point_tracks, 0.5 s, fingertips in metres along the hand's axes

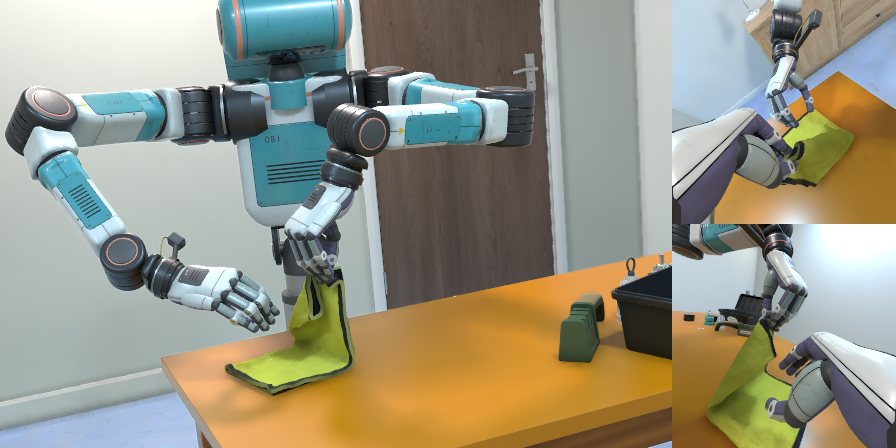R -119 143 1470, 68 66 32, 64 -32 -70, 44, tips 15 18 122, 21 77 123, 4 77 123, -13 78 120, -27 79 107. L -22 71 1442, 23 92 32, 88 -33 34, 0, tips 16 -38 123, 22 -53 121, 5 -52 125, -13 -48 119, -27 -50 106. Camera 507, -10 -98 -20
0: (200.9, 265.2, 1.431)
1: (245.2, 321.2, 1.492)
2: (269.8, 310.8, 1.447)
3 thumb: (0.015, 0.018, 0.122)
4 index: (0.021, 0.077, 0.123)
5 middle: (0.004, 0.077, 0.123)
6 ring: (-0.013, 0.078, 0.120)
7 little: (-0.027, 0.079, 0.107)
10: (301.2, 196.2, 1.404)
11: (326.1, 268.0, 1.446)
12: (314.3, 272.7, 1.439)
13 thumb: (0.016, -0.038, 0.123)
14 index: (0.022, -0.053, 0.121)
15 middle: (0.005, -0.052, 0.125)
16 ring: (-0.013, -0.048, 0.119)
17 little: (-0.027, -0.050, 0.106)

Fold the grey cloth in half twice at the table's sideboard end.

0: (210.1, 289.1, 1.367)
1: (260.6, 320.2, 1.458)
2: (286.3, 319.9, 1.409)
6 ring: (-0.013, 0.079, 0.120)
10: (301.2, 196.2, 1.404)
11: (326.0, 268.0, 1.446)
12: (314.3, 272.7, 1.439)
13 thumb: (0.017, -0.059, 0.113)
14 index: (0.020, -0.043, 0.117)
15 middle: (0.005, -0.043, 0.120)
